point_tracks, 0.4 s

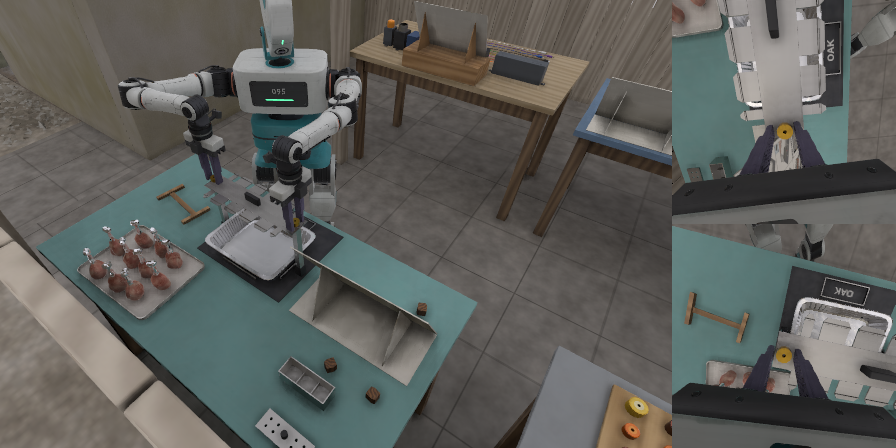R -412 -156 1360, 0 71 70, 84 38 -39, 36. L -123 -6 1207, 1 71 70, 56 -59 59, 36. Base. Camera 1091, -1 -71 -70
0: (204.9, 146.7, 1.276)
1: (207.1, 174.1, 1.371)
2: (219.1, 179.6, 1.349)
10: (290.7, 190.4, 1.122)
11: (299.8, 215.7, 1.223)
12: (288.2, 226.7, 1.190)
base: (0.000, 0.000, 0.000)

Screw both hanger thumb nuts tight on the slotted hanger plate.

0: (204.6, 146.6, 1.276)
1: (204.5, 178.5, 1.353)
2: (221.4, 174.9, 1.367)
10: (290.8, 190.1, 1.122)
11: (291.6, 214.9, 1.225)
12: (296.6, 227.2, 1.187)
